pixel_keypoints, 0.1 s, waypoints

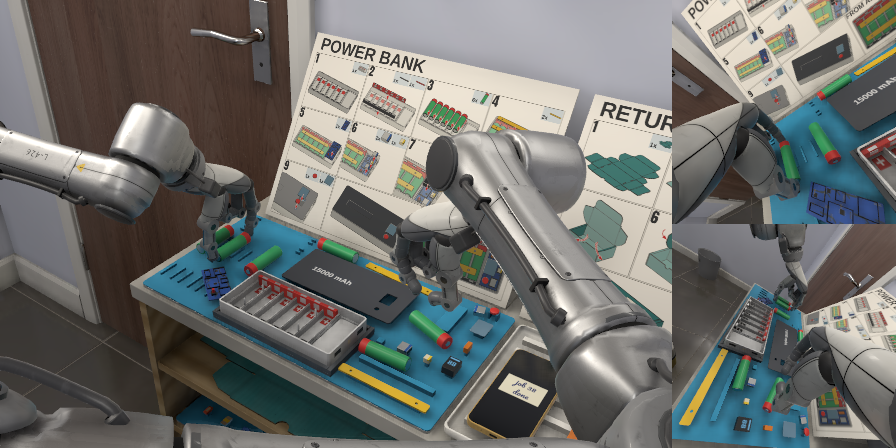R 107 85 842, 1 85 53, -63 -41 66, 5, tips 17 36 122, 19 66 124, 7 47 80, -11 44 72. L -152 23 1046, 1 84 54, -54 46 -70, 40, tips 12 -11 134, 17 -87 135, 6 -47 72, -11 -44 64. Base. Camera 604, 0 -85 -53

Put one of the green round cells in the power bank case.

R595477499594612501582599497t500500500i500499500m500500500r500499500 L389413500386532504407510494t500490500i500510500m500500497r500499498 B501499501
